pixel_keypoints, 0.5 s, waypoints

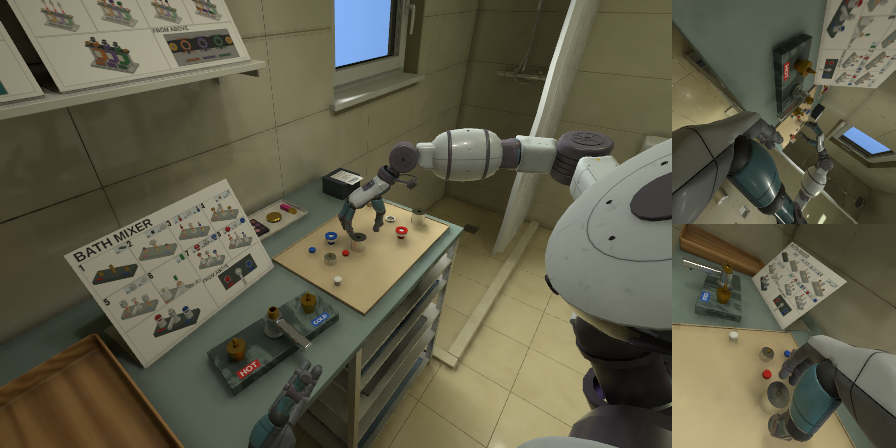R 86 12 1084, 2 83 55, -99 8 -9, 60, tips 21 18 153, 33 98 155, 9 98 154. L -51 254 575, 50 -82 27, 3 -29 -96, 119, tips 21 14 152, 30 -130 154, 6 -130 154. Base. Camera 1504, -1 -83 -56

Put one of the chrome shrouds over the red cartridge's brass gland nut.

R523471517536517517509520516t500500500i500500500 L429831501t500500500 B500500500
